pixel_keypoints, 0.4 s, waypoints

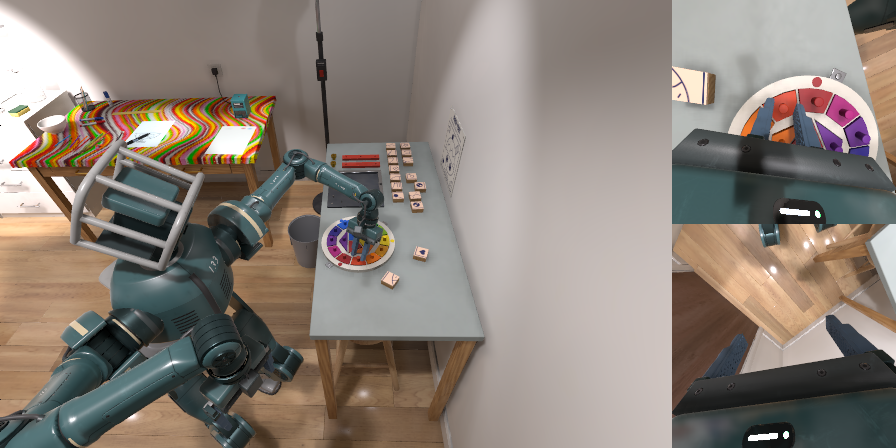R -166 320 663, 4 71 70, 53 -61 59, 110. L 78 105 1202, -17 87 46, -79 -40 47, 28. Base. Camera 967, -4 -71 -70

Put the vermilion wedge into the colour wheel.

R396710500 L530483462516525466527535465 B500500500
